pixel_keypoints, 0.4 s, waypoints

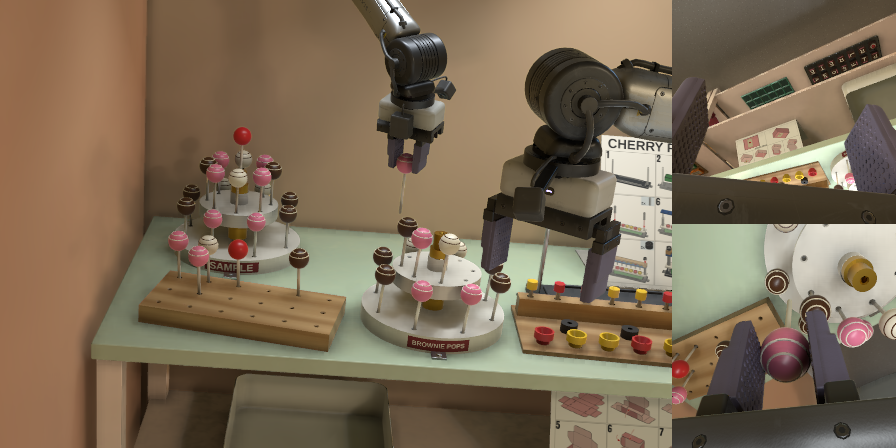R 117 -104 1642, -4 87 49, 89 25 -38, 31. L 200 43 973, -8 94 34, -80 -27 54, 94. Base. Camera 724, 8 -94 -34

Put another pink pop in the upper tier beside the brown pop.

R587364523568457522593468522 L724388500 B500500500
